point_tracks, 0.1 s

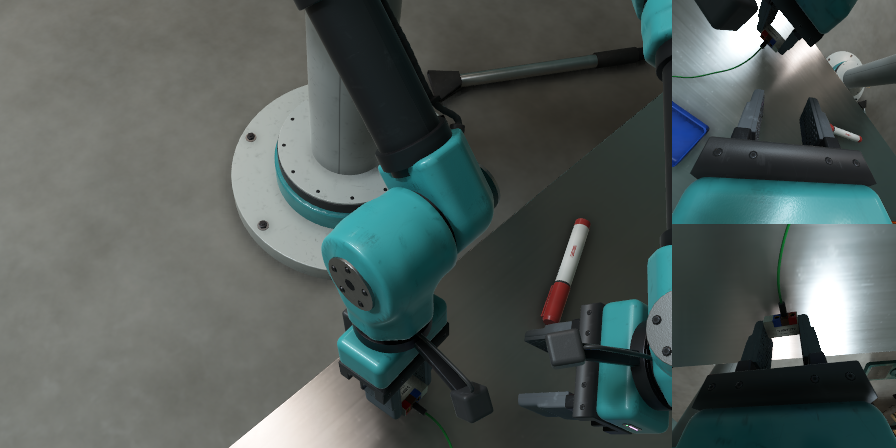R 60 154 755, 11 68 72, -67 59 -45, 34. L 184 131 686, -61 20 76, 20 -90 40, 46. Camera 769, 0 -51 -86
0: (390.0, 307.5, 0.668)
1: (414.9, 364.0, 0.767)
2: (379.4, 402.1, 0.742)
10: (673.9, 362.5, 0.594)
11: (548.1, 335.7, 0.699)
12: (541.2, 409.0, 0.673)

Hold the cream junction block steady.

0: (383.6, 301.1, 0.666)
1: (402.7, 371.5, 0.756)
2: (391.8, 387.5, 0.745)
10: (653.5, 365.7, 0.602)
11: (531.1, 338.9, 0.706)
12: (524.8, 412.0, 0.680)
